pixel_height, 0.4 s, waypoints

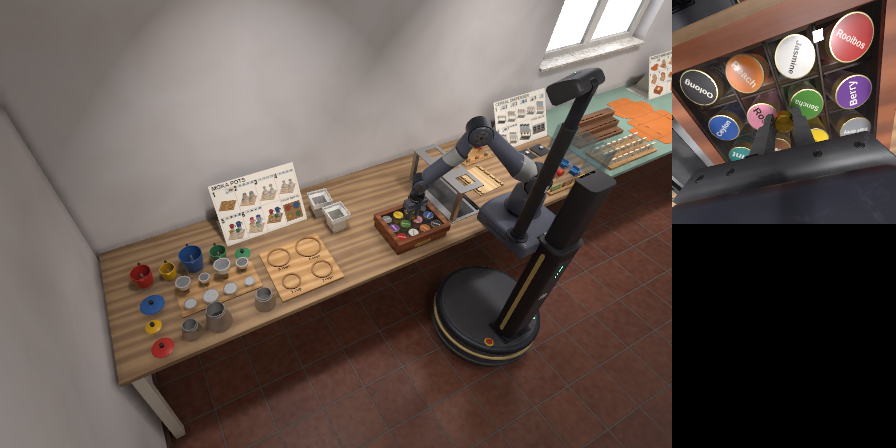R 392 1413 1423, 0 100 0, -89 0 -45, 25. Base. Camera 1510, 1 72 70, 100 -1 0

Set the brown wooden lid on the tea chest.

R411217097500500500540 B500500500
